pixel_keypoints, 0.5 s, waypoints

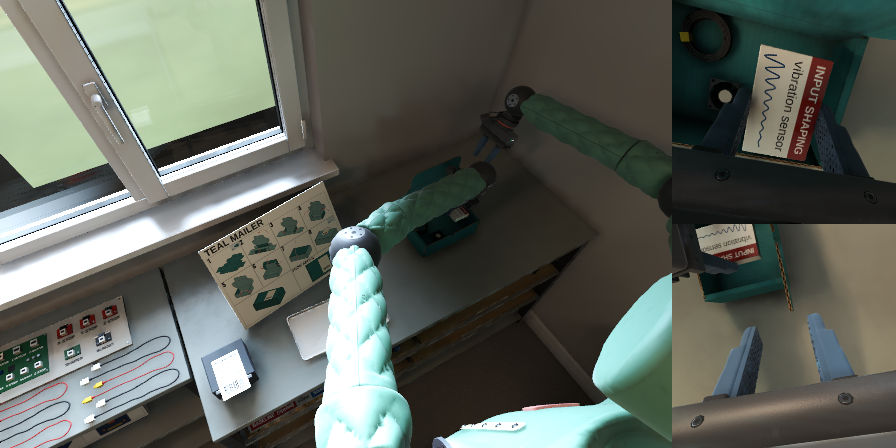R 483 -222 1332, -32 70 64, -46 -71 54, 41. L 404 -54 1355, -8 40 91, 89 -39 25, 54. Base. Camera 1180, -4 -59 -80

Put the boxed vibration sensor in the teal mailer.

R665353501 L622467559617484553603494556 B500500500
